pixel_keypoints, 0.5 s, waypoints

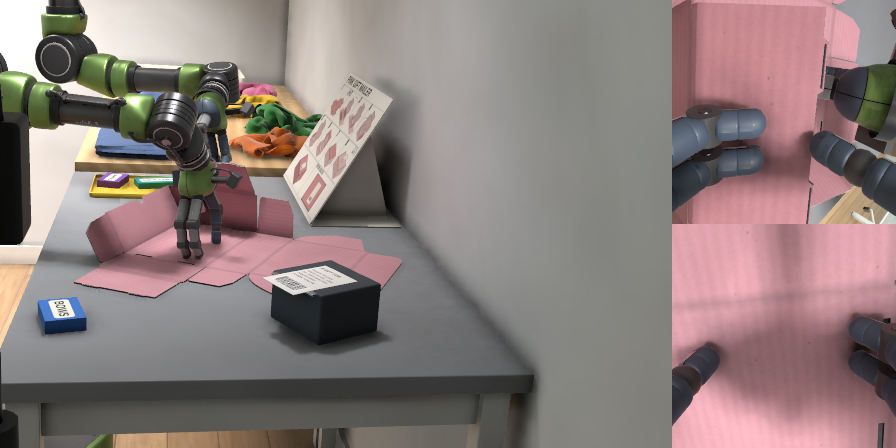R -234 33 1566, 6 98 21, -29 22 -93, 80, tips 0 -49 145, 12 47 147, -12 48 147. L -233 -107 1649, 7 92 -39, -20 -37 -91, 24, tips 0 23 131, 12 -18 131, -12 -18 129. Base. Camera 1284, 7 -96 -28

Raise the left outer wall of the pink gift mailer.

R359441504377531504352552501t500498501i500500500m500499501 L369362492363427481368446476t500496499i500500501m500501502 B500500500
